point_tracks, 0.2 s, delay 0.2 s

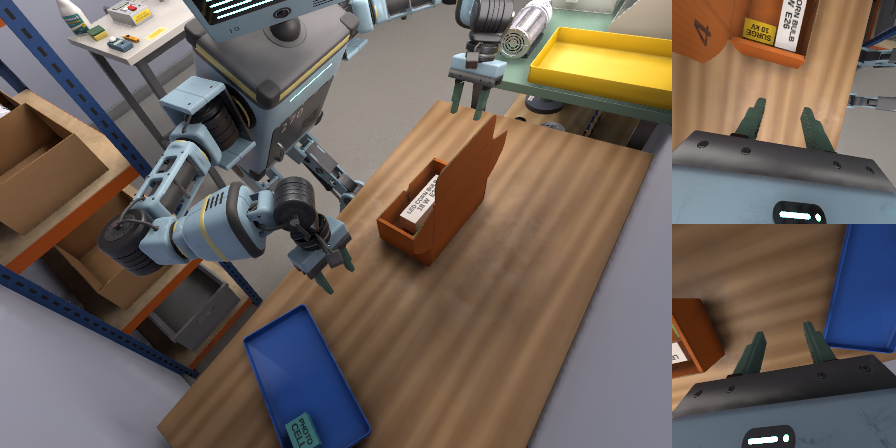R 5 107 748, 35 67 65, -67 67 -32, 53. L 318 -275 902, -4 80 60, -73 -43 53, 50. Base. Camera 776, -20 -59 -78
0: (314.2, 237.5, 0.670)
1: (349.2, 263.0, 0.760)
2: (325.0, 288.8, 0.736)
10: (478.5, 57.9, 0.830)
11: (452.2, 106.5, 0.920)
12: (478.6, 114.3, 0.884)
base: (0.000, 0.000, 0.000)

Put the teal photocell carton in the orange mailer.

0: (293.8, 293.0, 0.626)
1: (333.8, 315.4, 0.713)
2: (304.5, 341.6, 0.695)
10: (478.6, 58.1, 0.830)
11: (452.3, 106.6, 0.921)
12: (478.7, 114.5, 0.884)
